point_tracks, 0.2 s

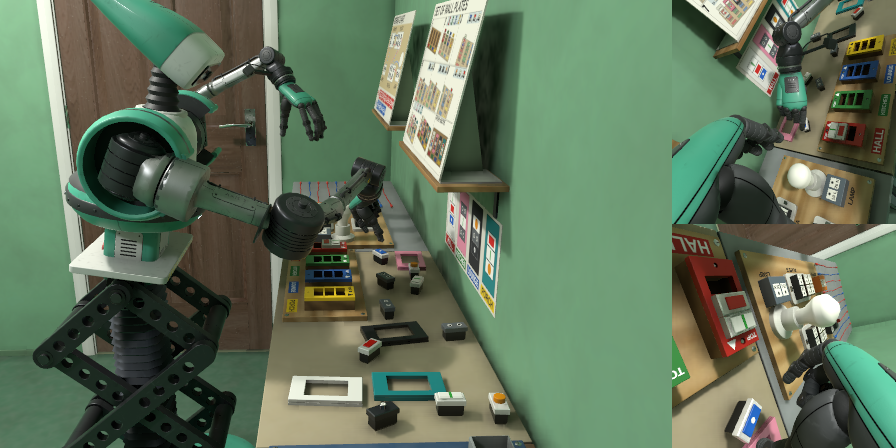R 91 21 1535, 39 81 44, -44 -26 86, 41, tips 15 8 124, 15 85 125, 6 43 74, -10 40 66, -21 39 60. L -102 -240 1637, 2 96 29, -73 -19 65, 96, tips 15 12 123, 21 -106 124, 4 -106 125, -13 -107 122, -28 -104 102. Base. Camera 546, 0 -96 -29
0: (353.3, 191.9, 1.482)
1: (377.3, 234.9, 1.509)
2: (365.6, 228.3, 1.561)
3: (0.015, 0.008, 0.124)
4: (0.015, 0.085, 0.125)
5: (0.006, 0.043, 0.074)
6: (-0.010, 0.040, 0.066)
7: (-0.021, 0.039, 0.060)
10: (295.0, 87.6, 1.601)
11: (282.0, 131.4, 1.675)
12: (312.1, 135.4, 1.599)
13: (0.015, 0.012, 0.123)
14: (0.021, -0.106, 0.124)
15: (0.004, -0.106, 0.125)
16: (-0.013, -0.107, 0.122)
17: (-0.028, -0.104, 0.102)
base: (0.000, 0.000, 0.000)

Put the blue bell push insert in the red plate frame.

0: (357.9, 199.6, 1.483)
1: (384.2, 239.9, 1.517)
2: (370.9, 233.1, 1.567)
5: (0.007, 0.043, 0.074)
10: (295.0, 87.6, 1.601)
11: (282.0, 131.5, 1.675)
12: (312.1, 135.4, 1.599)
